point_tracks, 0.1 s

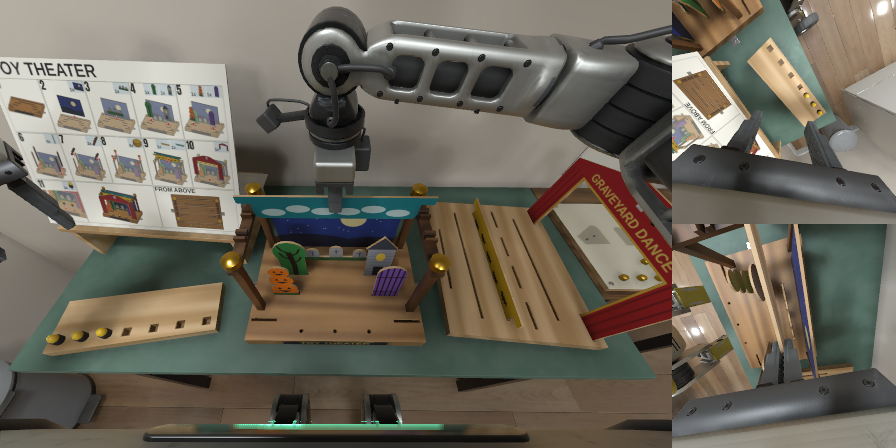R -1 -35 402, 0 62 79, 1 -79 62, 3. L -375 12 301, 0 62 79, -71 56 -44, 60. Base. Head 0 52. Camera 529, 0 -61 -79
0: (334.0, 135.3, 0.307)
1: (334.3, 207.0, 0.394)
2: (334.4, 196.5, 0.409)
10: (-113.6, 149.5, 0.207)
11: (-16.2, 253.2, 0.284)
12: (65.9, 215.4, 0.319)
base: (0.000, 0.000, 0.000)
head: (0.001, 0.909)

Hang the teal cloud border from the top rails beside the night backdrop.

0: (334.1, 139.0, 0.311)
1: (334.3, 208.4, 0.400)
2: (334.5, 199.4, 0.412)
head: (0.001, 0.908)
